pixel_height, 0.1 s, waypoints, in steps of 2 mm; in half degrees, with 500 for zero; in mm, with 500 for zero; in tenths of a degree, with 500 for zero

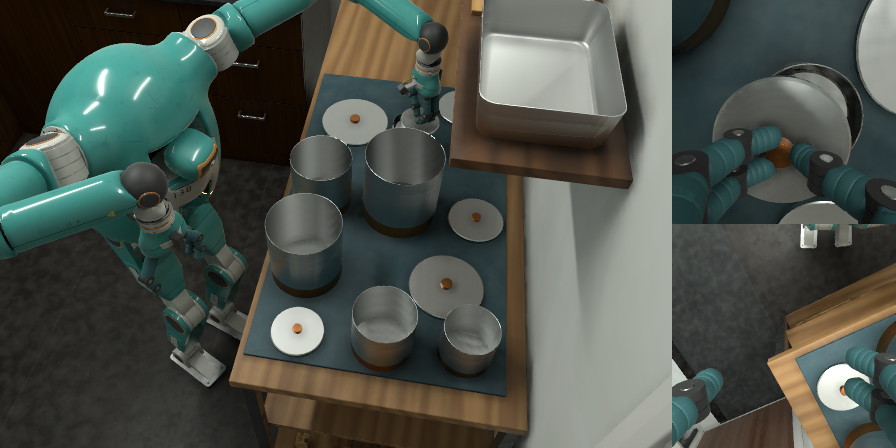R -296 937 617, 0 100 0, 54 0 84, 82, tips 0 -50 146, 12 49 147, -12 49 147. L 218 1067 1181, -1 100 1, -48 -1 88, 7, tips 0 12 145, 12 -10 146, -12 -13 146. Base. Camera 2051, 0 79 61, 100 0 0

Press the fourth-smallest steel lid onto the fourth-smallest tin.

R175269557501500500501t500499500i500500500m500500500 L412114487500500502493t500481490i500515493m500517493 B500500500
